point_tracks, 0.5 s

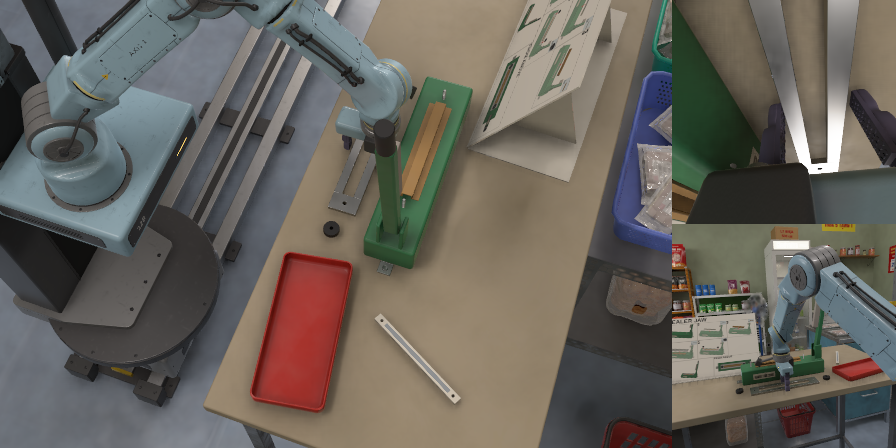R 80 -131 1546, 3 46 89, -94 -30 19, 56. Base. Camera 1329, -3 -46 -89
0: (379.7, 113.5, 1.439)
1: (398.8, 157.1, 1.538)
2: (359.2, 145.4, 1.553)
base: (0.000, 0.000, 0.000)

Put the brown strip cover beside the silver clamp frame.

0: (382.2, 109.6, 1.427)
1: (403.4, 154.3, 1.526)
2: (359.3, 141.2, 1.541)
